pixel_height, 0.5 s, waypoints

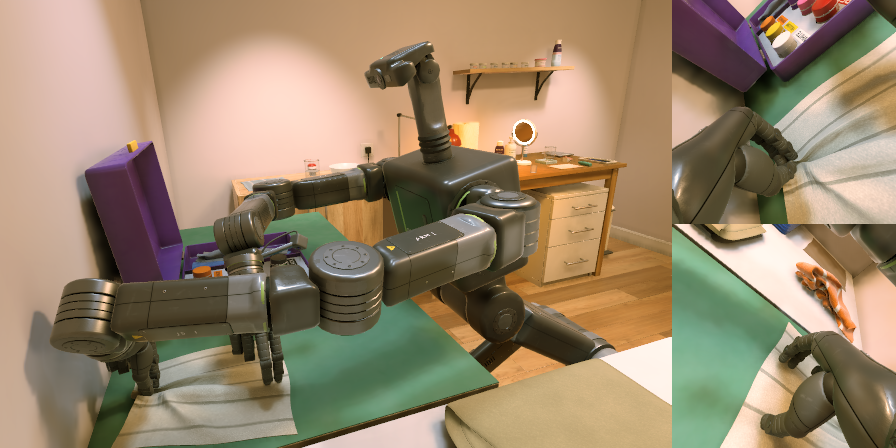R -130 414 558, 1 100 -3, 31 -3 -95, 68, tips 15 4 124, 24 87 126, 6 87 125, -10 40 66, -21 39 60. L -315 423 519, -1 100 4, 31 4 -95, 0, tips 16 -38 123, 23 -51 125, 5 -50 124, -10 -43 56, -22 -42 51. Base. Camera 440, -1 31 95, 100 4 0

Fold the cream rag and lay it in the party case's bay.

R266362027500500500502t500500500i500502500m500502500r500500499l500500500 L147387014500500500500t502480492i497513495m500509495r500500500l500500500
